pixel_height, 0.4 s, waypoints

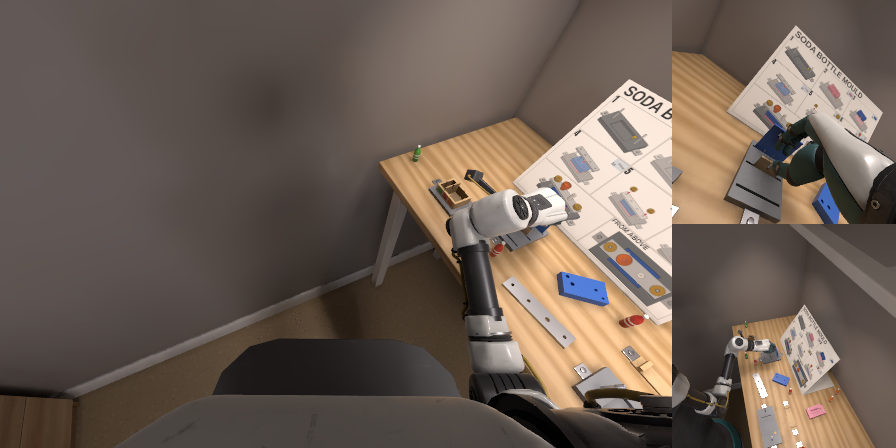R 444 551 382, 39 91 17, 83 -42 36, 13, tips 15 33 125, 24 61 125, 7 61 126, -10 40 66, -21 39 59. Base. Camera 615, 0 84 55, 100 0 0

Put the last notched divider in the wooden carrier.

R524221038500500500501t500500500i500500500m500500500r500500500l500500500 B500500500
